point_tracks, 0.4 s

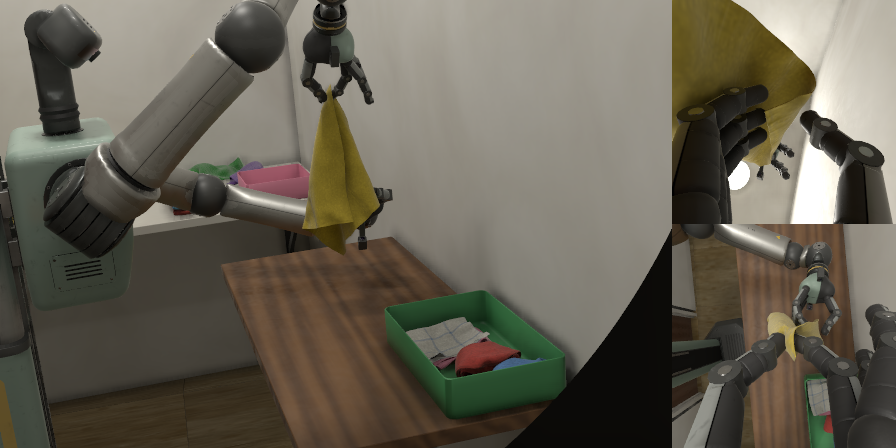R -19 -243 1715, -5 70 71, 98 -12 19, 0, tips 0 -6 146, 23 78 145, 0 8 148, -23 78 145. L 52 -59 1806, -1 -14 -99, 100 -9 0, 30, tips 0 24 145, 23 -23 147, 0 -23 146, -23 -23 146. Base. Camera 686, -9 -96 -27
0: (327.8, 38.4, 1.630)
1: (319.6, 93.3, 1.713)
2: (330.0, 92.4, 1.717)
3: (0.000, -0.006, 0.146)
4: (0.023, 0.078, 0.145)
5: (0.000, 0.008, 0.148)
6: (-0.023, 0.078, 0.145)
10: (360.7, 203.0, 1.924)
11: (374.2, 191.9, 1.806)
12: (349.0, 194.3, 1.806)
13: (0.000, 0.024, 0.145)
14: (0.023, -0.023, 0.147)
15: (0.000, -0.023, 0.146)
16: (-0.023, -0.023, 0.146)
base: (0.000, 0.000, 0.000)

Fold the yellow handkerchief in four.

0: (327.7, 38.4, 1.630)
1: (319.4, 93.3, 1.714)
2: (330.1, 92.3, 1.717)
3: (0.000, 0.004, 0.140)
5: (0.000, -0.008, 0.140)
10: (360.7, 203.1, 1.924)
11: (371.7, 192.3, 1.806)
12: (351.5, 194.1, 1.806)
13: (0.000, 0.018, 0.145)
14: (0.023, -0.018, 0.147)
15: (0.000, -0.019, 0.146)
16: (-0.023, -0.019, 0.146)
